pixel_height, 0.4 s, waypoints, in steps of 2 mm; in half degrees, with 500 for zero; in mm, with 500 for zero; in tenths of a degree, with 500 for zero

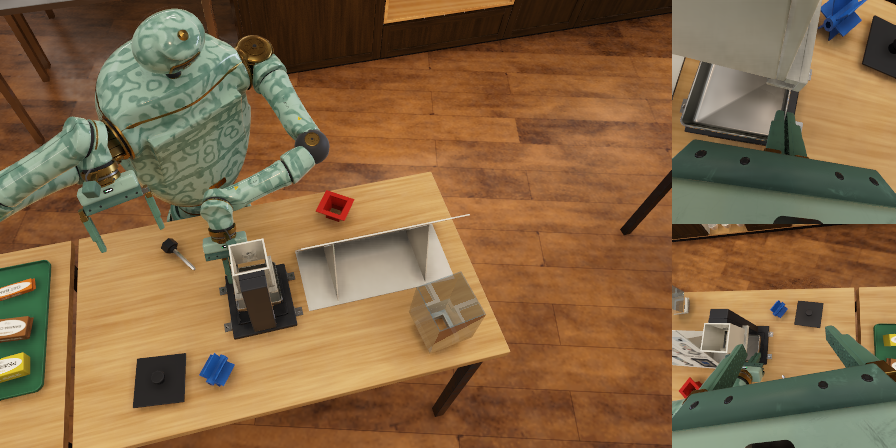R -416 907 567, 27 82 -50, -89 1 -46, 110. L -268 1239 639, 10 84 -53, -97 -3 -24, 2. Base. Camera 2109, 1 84 55, 100 -1 0

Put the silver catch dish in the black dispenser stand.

R130233601500500501500 L233284427500500500498 B500500500
